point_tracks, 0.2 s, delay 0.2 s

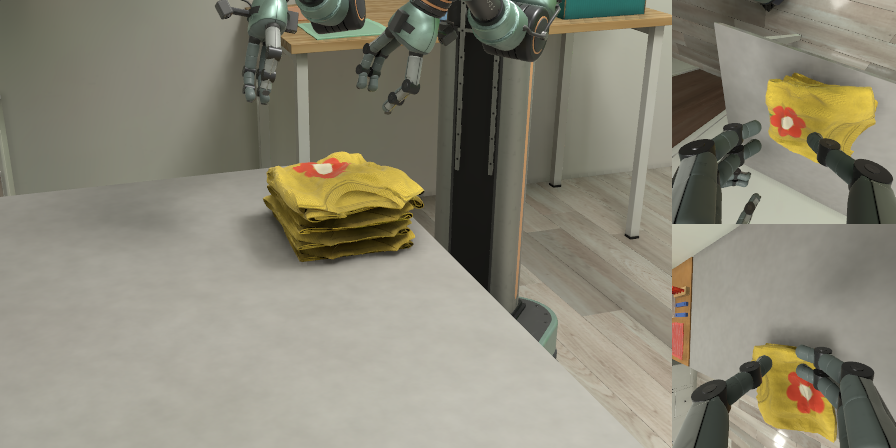R -113 -205 1443, -8 98 -19, -35 15 92, 25, tips 0 -22 146, 12 21 147, -12 21 146. L 67 -204 1466, -45 78 43, 44 61 -65, 49, tips 0 34 145, 12 -33 146, -12 -32 147. Base. Camera 1379, -1 -92 -39
0: (267.9, 14.4, 1.466)
1: (265.0, 84.0, 1.423)
2: (256.7, 92.4, 1.464)
3: (0.000, -0.022, 0.146)
4: (0.012, 0.021, 0.147)
5: (-0.012, 0.021, 0.146)
10: (415.8, 23.4, 1.414)
11: (389.1, 103.2, 1.443)
12: (367.9, 79.7, 1.489)
13: (0.000, 0.034, 0.145)
14: (0.012, -0.033, 0.146)
15: (-0.012, -0.032, 0.147)
base: (0.000, 0.000, 0.000)

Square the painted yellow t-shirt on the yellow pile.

0: (267.7, 14.4, 1.466)
1: (264.8, 83.9, 1.423)
2: (256.4, 92.4, 1.465)
5: (-0.012, 0.020, 0.147)
10: (435.6, 36.9, 1.415)
11: (403.1, 114.2, 1.446)
12: (376.5, 86.5, 1.480)
15: (-0.012, -0.033, 0.147)
